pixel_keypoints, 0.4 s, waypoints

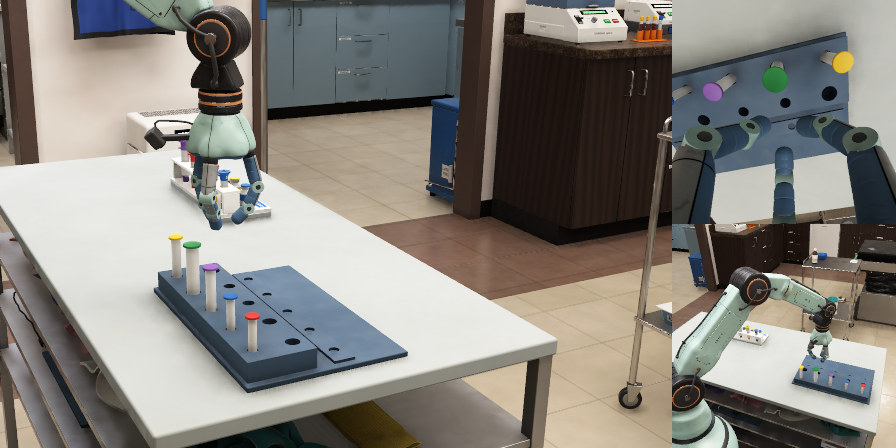R -161 -13 1310, -3 95 32, 24 -30 92, 27, tips 0 -22 147, 18 11 146, -18 11 147. Base. Camera 540, 2 -95 -31

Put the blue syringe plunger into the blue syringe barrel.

R392431399387576399399557403t500500500i500500500m500500500 B500500500
